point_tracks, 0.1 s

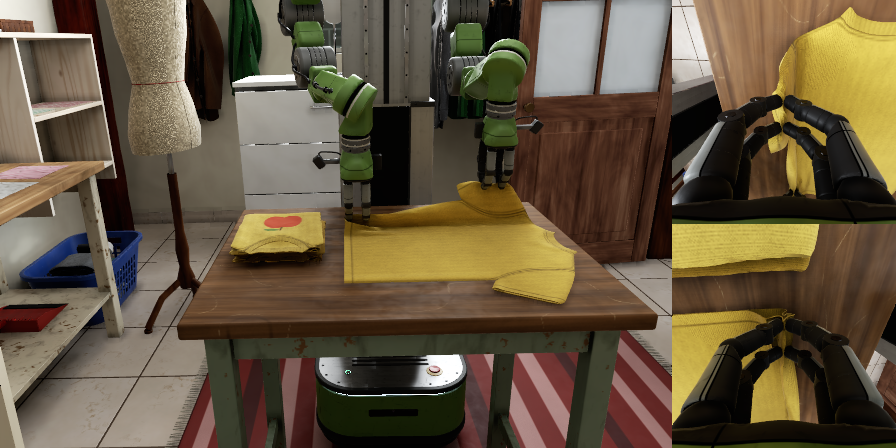R 47 -24 1146, 4 89 46, 1 -46 89, 0, tips 18 -7 147, 18 9 148, -18 7 148, -18 -9 147. L 344 -92 1144, 4 88 47, -1 47 -88, 0, tips 18 6 146, 18 -9 147, -18 -9 147, -18 6 147. Base. Camera 1182, -3 -94 -33
0: (355.2, 160.9, 1.091)
1: (356.4, 214.3, 1.138)
2: (356.2, 210.2, 1.155)
3: (0.018, -0.007, 0.147)
4: (0.018, 0.009, 0.148)
5: (-0.018, 0.007, 0.148)
6: (-0.018, -0.009, 0.147)
10: (497.6, 128.0, 1.088)
11: (492.8, 182.7, 1.136)
12: (490.5, 179.1, 1.153)
13: (0.018, 0.006, 0.146)
14: (0.018, -0.009, 0.147)
15: (-0.018, -0.009, 0.147)
16: (-0.018, 0.006, 0.147)
base: (0.000, 0.000, 0.000)

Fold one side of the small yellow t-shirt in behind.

0: (355.8, 161.6, 1.080)
1: (356.5, 214.5, 1.131)
2: (356.3, 210.1, 1.148)
3: (0.018, 0.025, 0.125)
4: (0.018, -0.035, 0.114)
5: (-0.018, -0.036, 0.113)
6: (-0.018, 0.034, 0.114)
10: (501.5, 127.7, 1.062)
11: (495.9, 183.0, 1.114)
12: (493.5, 178.9, 1.132)
13: (0.018, -0.024, 0.126)
14: (0.018, 0.034, 0.114)
15: (-0.018, 0.033, 0.115)
16: (-0.018, -0.036, 0.114)
